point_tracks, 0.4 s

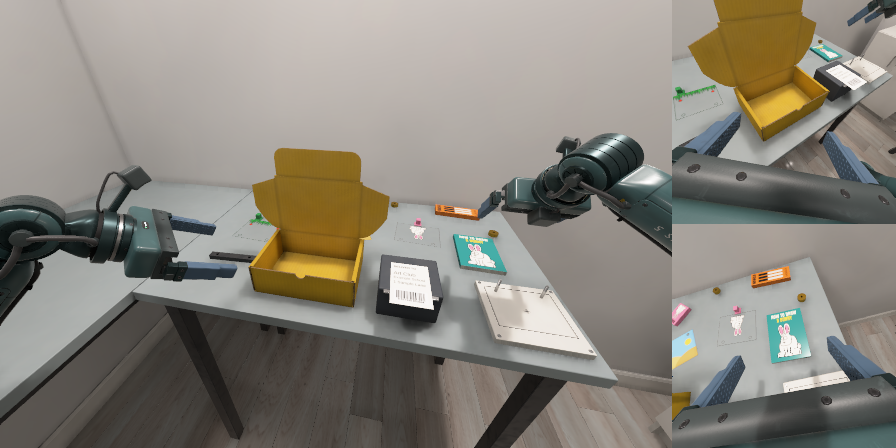R 366 -16 529, 14 29 95, 97 14 -18, 110. L -201 41 433, 65 18 74, 57 52 -63, 110. Base. Head 9 31. Camera 435, 0 -86 -52
0: (551.4, 191.5, 0.415)
1: (478.9, 211.1, 0.541)
2: (548.4, 219.5, 0.517)
10: (126.6, 237.4, 0.345)
11: (227.4, 272.0, 0.392)
12: (205.9, 226.7, 0.474)
base: (0.000, 0.000, 0.000)
head: (0.163, 0.544)

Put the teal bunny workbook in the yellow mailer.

0: (549.7, 189.2, 0.416)
1: (478.9, 209.2, 0.543)
2: (549.1, 217.9, 0.515)
10: (126.7, 237.4, 0.345)
11: (227.4, 271.9, 0.392)
12: (205.9, 226.7, 0.474)
